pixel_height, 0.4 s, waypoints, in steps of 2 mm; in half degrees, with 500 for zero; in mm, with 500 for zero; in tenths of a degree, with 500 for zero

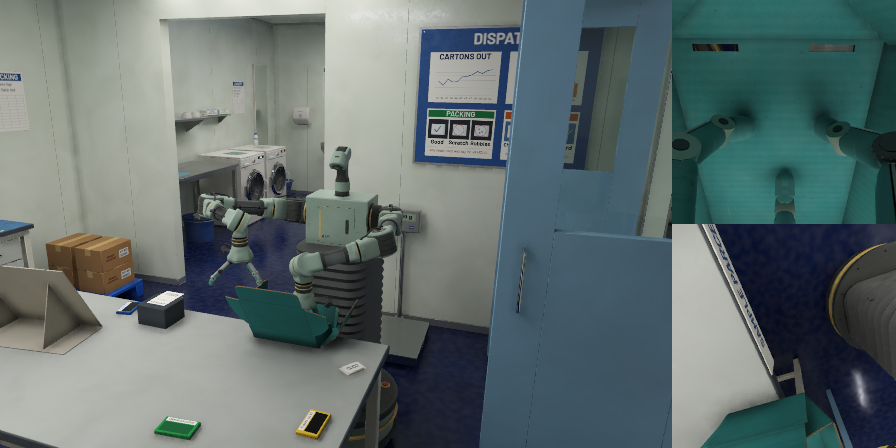R -342 700 1730, 0 100 0, 93 0 38, 142, tips 0 -109 127, 94 54 130, -93 54 130. L -100 801 1554, 0 100 0, 22 0 -98, 57, tips 0 36 147, 31 -18 147, -32 -18 147. Base. Camera 1619, 0 26 97, 100 -1 0

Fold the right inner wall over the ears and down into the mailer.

R252291451500481500500t500500500i502501499m495503495 L303333403499500499512t500500500i507497502m492496502 B500500500
